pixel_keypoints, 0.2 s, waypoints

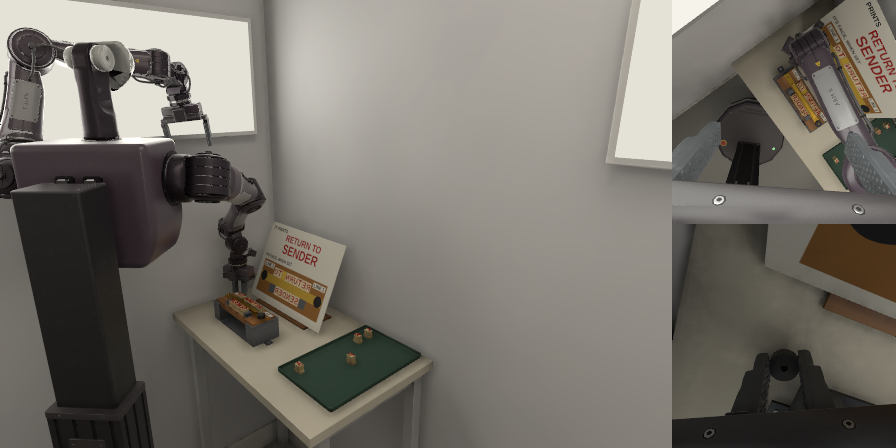R -361 271 1624, 1 96 28, 93 10 -36, 24. L -457 -250 1348, 11 91 39, 99 -12 0, 110. Base. Camera 738, -1 -96 -28

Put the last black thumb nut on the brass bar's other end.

R401543491399587489407589492 L345322500375376500334383500
